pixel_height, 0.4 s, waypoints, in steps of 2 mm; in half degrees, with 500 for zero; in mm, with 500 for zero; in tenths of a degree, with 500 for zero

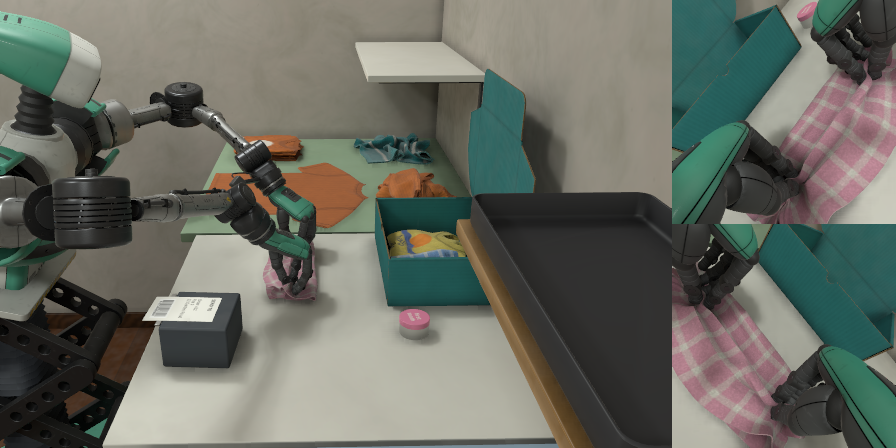R -90 600 1093, 1 100 1, 92 -1 39, 0, tips 14 40 125, 21 51 126, 5 51 126, -12 47 122, -28 48 109. L -88 600 1258, 1 100 -1, -92 2 39, 0, tips 16 -39 125, 22 -52 126, 4 -48 126, -12 -46 122, -28 -49 109. Base. Camera 1418, 0 40 92, 100 0 0

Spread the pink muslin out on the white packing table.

R290285407500500500500t505537481i498481491m500491495r499503500l500503500 L295248407500500500500t503465482i497522490m501508495r500497500l499497501 B500500500
